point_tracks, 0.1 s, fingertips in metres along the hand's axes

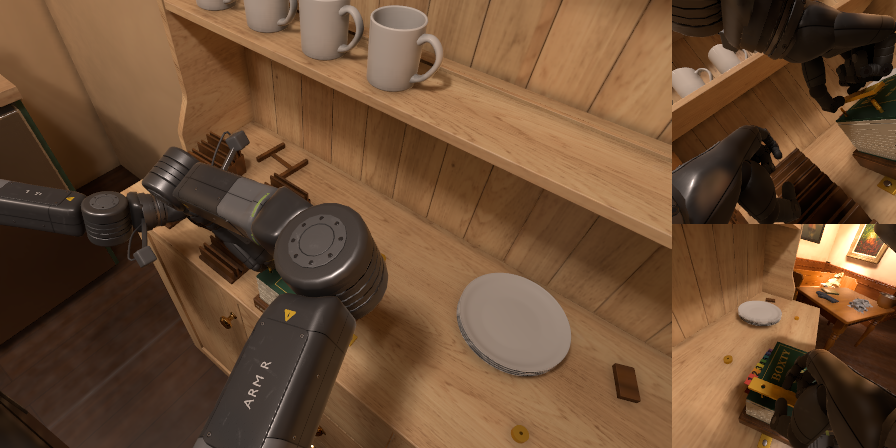R -91 47 738, 24 37 90, 77 49 -40, 6, tips 18 32 107, 18 60 108, 6 45 63, -10 43 56, -22 42 51. L -193 -21 821, 53 26 81, -68 70 22, 20, tips 17 -22 106, 17 -72 108, 6 -43 75, -10 -40 66, -21 -39 60. Base. Camera 726, 3 -65 -76
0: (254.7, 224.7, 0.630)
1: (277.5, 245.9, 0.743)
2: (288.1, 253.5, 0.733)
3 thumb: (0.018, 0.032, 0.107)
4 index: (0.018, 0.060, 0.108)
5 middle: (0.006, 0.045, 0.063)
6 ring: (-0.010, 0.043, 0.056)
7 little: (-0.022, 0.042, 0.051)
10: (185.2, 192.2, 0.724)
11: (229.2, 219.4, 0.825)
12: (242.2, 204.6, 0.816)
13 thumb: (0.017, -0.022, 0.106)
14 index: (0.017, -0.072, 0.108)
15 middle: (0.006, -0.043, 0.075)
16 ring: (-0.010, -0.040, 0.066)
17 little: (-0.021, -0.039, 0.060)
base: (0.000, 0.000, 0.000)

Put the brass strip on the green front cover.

0: (252.9, 224.6, 0.631)
1: (276.8, 246.3, 0.743)
2: (285.1, 252.2, 0.735)
3 thumb: (0.019, 0.040, 0.103)
4 index: (0.020, 0.051, 0.103)
5 middle: (0.006, 0.045, 0.064)
6 ring: (-0.011, 0.043, 0.056)
7 little: (-0.021, 0.041, 0.051)
10: (185.8, 192.5, 0.724)
11: (229.6, 219.6, 0.825)
12: (242.7, 204.9, 0.816)
15 middle: (0.006, -0.044, 0.074)
16 ring: (-0.010, -0.040, 0.067)
17 little: (-0.021, -0.039, 0.059)
